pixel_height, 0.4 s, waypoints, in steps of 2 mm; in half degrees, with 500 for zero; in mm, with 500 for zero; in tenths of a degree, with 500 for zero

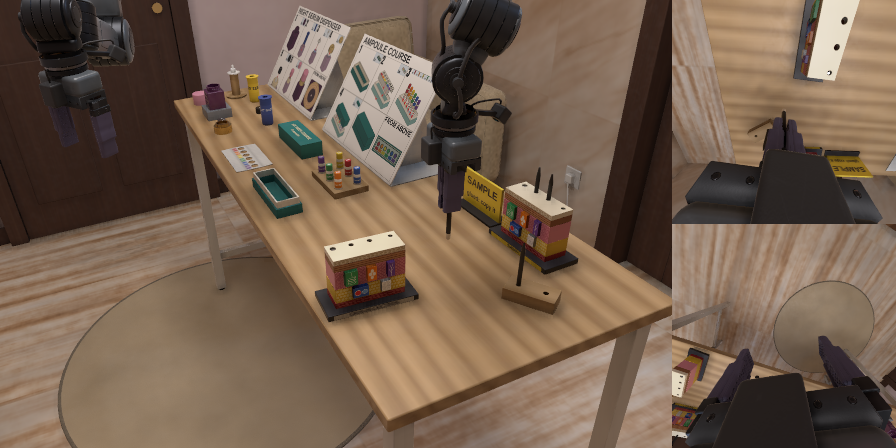R -438 372 923, 0 100 0, -85 0 53, 94. L 160 461 826, 0 100 0, -27 0 96, 7. Base. Camera 1481, -2 51 86, 100 5 0

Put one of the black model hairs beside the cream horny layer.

R087142555 L348205505500493500493 B500500500
